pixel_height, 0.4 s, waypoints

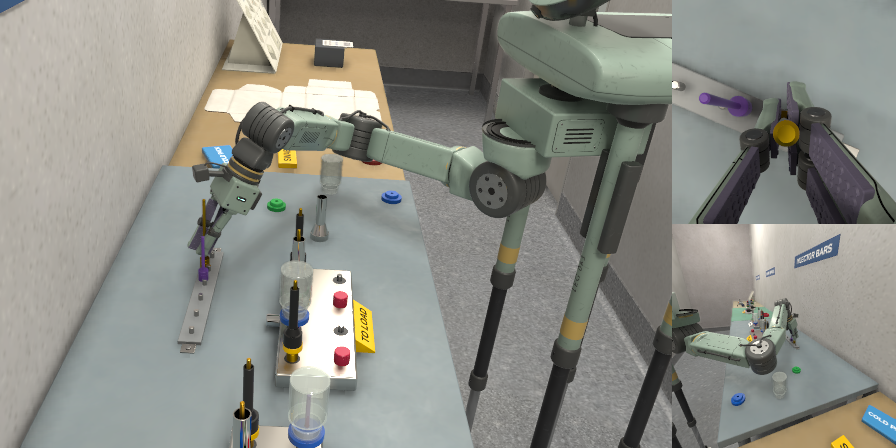R -192 660 1116, -44 88 -18, -39 -1 92, 4. Base. Camera 715, 3 47 88, 100 -7 0

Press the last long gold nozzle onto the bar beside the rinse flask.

R203218110500502500496
